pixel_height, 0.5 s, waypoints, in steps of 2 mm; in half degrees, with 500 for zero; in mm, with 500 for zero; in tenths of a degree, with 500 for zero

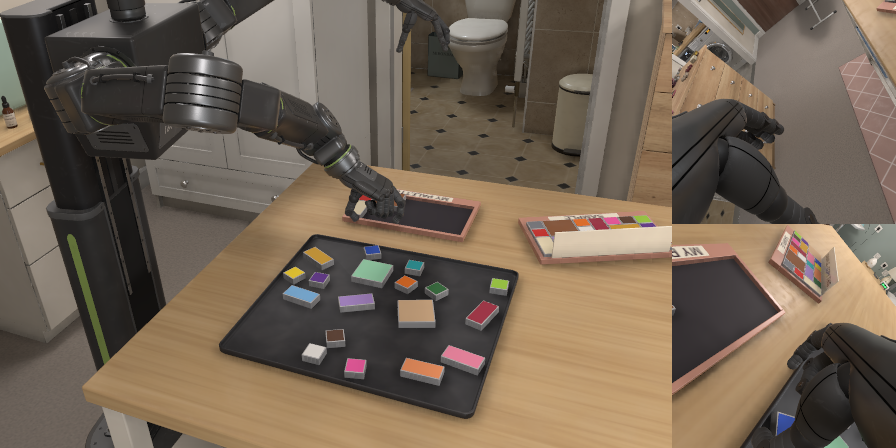R 43 592 1023, 0 100 0, 98 -1 -20, 40, tips 13 3 98, 12 76 98, 5 36 62, -8 34 55, -18 33 50. L 171 405 1447, 0 100 0, -100 0 3, 81, tips 13 10 103, 18 -89 104, 3 -90 105, -11 -90 102, -24 -88 86. Base. Camera 1496, -2 50 86, 100 5 0

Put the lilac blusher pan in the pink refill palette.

R354287445500467501501t500500500i500500500m500501500r500500500l500500500 L421046546500500500500 B500500500
